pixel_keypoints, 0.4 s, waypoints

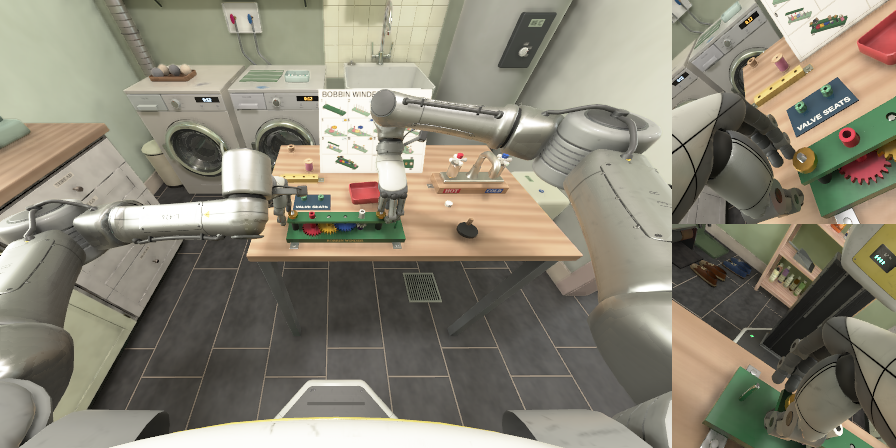R 146 -35 606, 0 67 75, 0 75 -67, 30, tips 15 28 134, 26 74 136, 7 74 135, -11 44 71. L -139 -26 598, 0 67 75, 8 74 -66, 31, tips 15 -27 134, 26 -74 135, 7 -74 135, -11 -43 71. Base. Head 0 48. Camera 512, 0 -67 -75

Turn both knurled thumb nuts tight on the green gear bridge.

R541425498534472494536488503t500501500i500500500m500500500r500500499 L459427509466494503466471511t500500500i500499500m500500500r500500500 B500500500 E500500
